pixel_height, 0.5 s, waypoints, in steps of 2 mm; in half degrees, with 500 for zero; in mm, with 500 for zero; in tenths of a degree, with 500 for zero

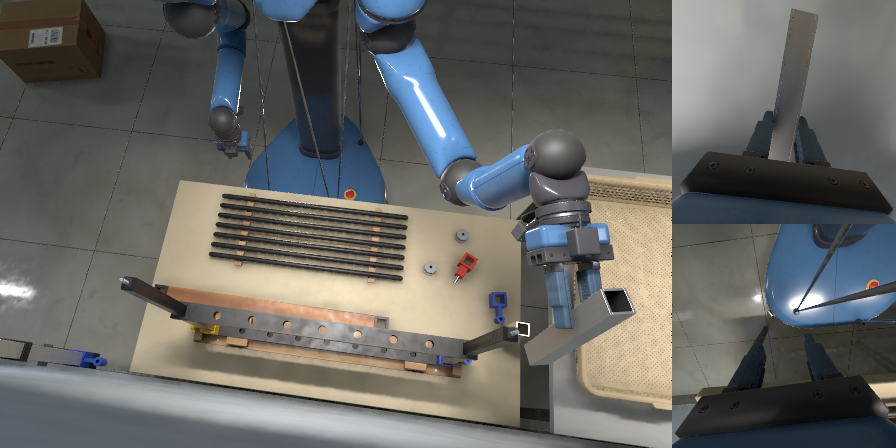R -331 1378 730, 1 100 7, 100 -1 -5, 54. L 309 643 95, 5 16 -99, 99 10 7, 31. Base. Camera 2010, -1 94 33, 100 2 0

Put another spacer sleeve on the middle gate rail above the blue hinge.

R239153316 L554309689521525487490 B500500500
